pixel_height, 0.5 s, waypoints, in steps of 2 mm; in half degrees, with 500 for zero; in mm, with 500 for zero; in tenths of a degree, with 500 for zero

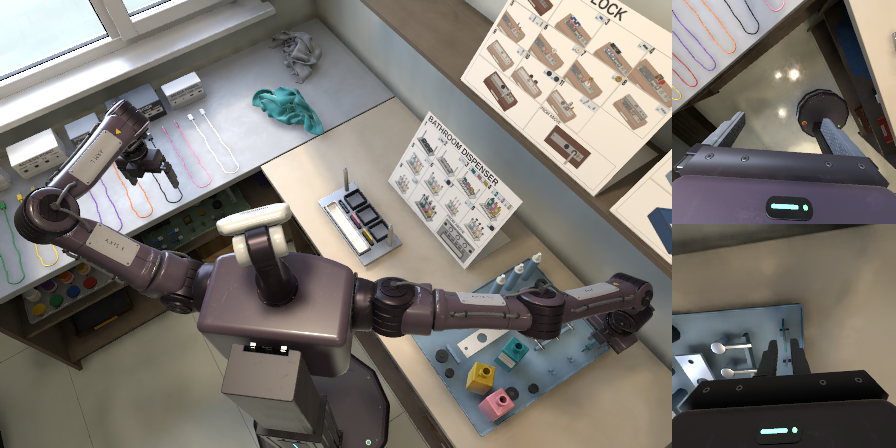R 634 1344 409, -1 100 0, 50 0 -87, 18. L -562 1037 778, 0 100 0, 99 0 -13, 110. Base. Camera 2190, -5 86 52, 100 6 0

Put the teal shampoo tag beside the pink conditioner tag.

R592343409500501499500 L153181576 B500500500
